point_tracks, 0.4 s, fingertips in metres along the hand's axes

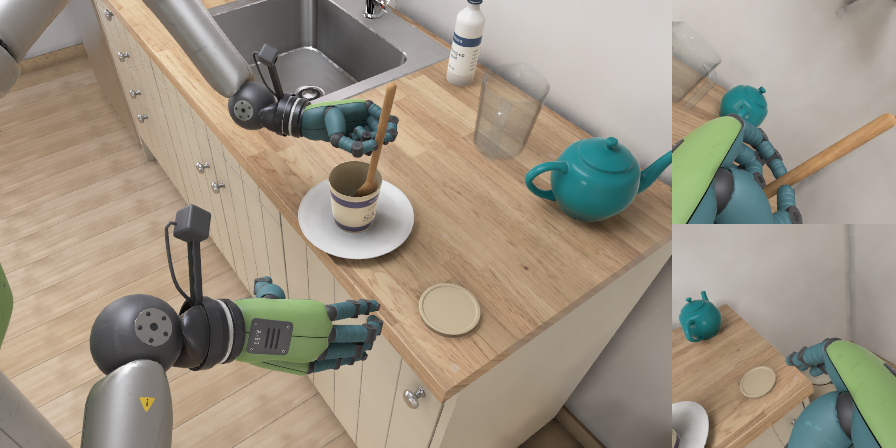R -19 83 630, 22 -11 97, 95 23 -19, 96, tips 15 -18 120, 21 108 123, 4 112 122, -13 113 118, -28 110 98. L 69 -107 792, 58 66 -48, -82 43 -38, 1, tips 18 -35 106, 19 -56 107, 6 -45 63, -11 -43 55, -22 -42 51. Camera 1630, 0 -67 -74
0: (285.0, 327.6, 0.514)
1: (270.3, 283.6, 0.641)
2: (367.3, 309.9, 0.619)
3 thumb: (0.015, -0.018, 0.120)
4 index: (0.021, 0.108, 0.123)
5 middle: (0.004, 0.112, 0.122)
6 ring: (-0.013, 0.113, 0.118)
7 little: (-0.028, 0.110, 0.098)
10: (334.8, 100.7, 0.849)
11: (377.6, 150.4, 0.788)
12: (389.1, 144.8, 0.796)
13 thumb: (0.018, -0.035, 0.106)
14 index: (0.019, -0.056, 0.107)
15 middle: (0.006, -0.045, 0.063)
16 ring: (-0.011, -0.043, 0.055)
17 little: (-0.022, -0.042, 0.051)

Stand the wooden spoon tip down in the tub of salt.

0: (284.9, 327.7, 0.514)
1: (270.4, 283.7, 0.641)
2: (367.1, 309.8, 0.619)
4 index: (0.021, 0.111, 0.121)
6 ring: (-0.013, 0.112, 0.118)
10: (337.7, 111.1, 0.856)
11: (379.9, 163.8, 0.799)
12: (390.8, 158.4, 0.807)
13 thumb: (0.019, -0.042, 0.102)
14 index: (0.020, -0.048, 0.103)
16 ring: (-0.010, -0.043, 0.056)
